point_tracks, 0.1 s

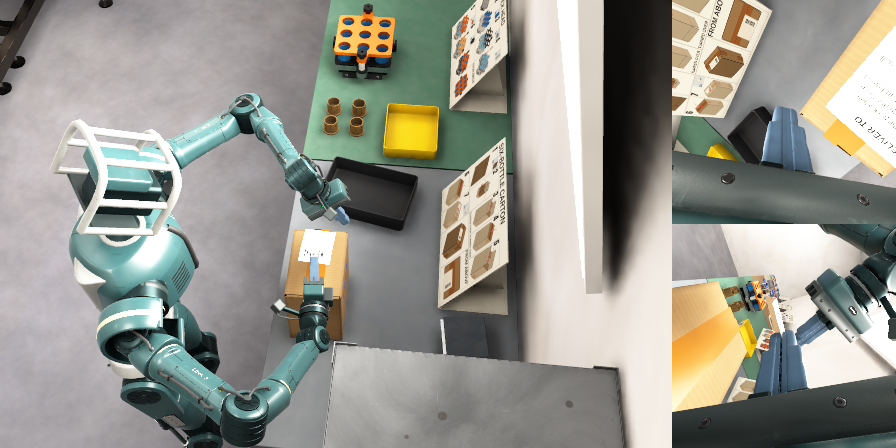R -52 93 1816, 0 -81 58, 2 -58 -81, 0. L 20 -13 1890, 48 48 73, -86 44 28, 0. Base. Camera 2703, -2 -59 -81
0: (312.6, 305.5, 1.746)
1: (313.3, 263.9, 1.824)
2: (313.3, 259.4, 1.808)
10: (318.9, 193.6, 1.802)
11: (339.4, 219.7, 1.893)
12: (346.3, 216.2, 1.888)
base: (0.000, 0.000, 0.000)

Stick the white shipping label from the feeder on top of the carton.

0: (307.0, 293.9, 1.755)
1: (304.4, 258.3, 1.846)
2: (304.0, 252.8, 1.832)
10: (313.4, 190.9, 1.801)
11: (331.9, 219.4, 1.891)
12: (338.3, 214.5, 1.890)
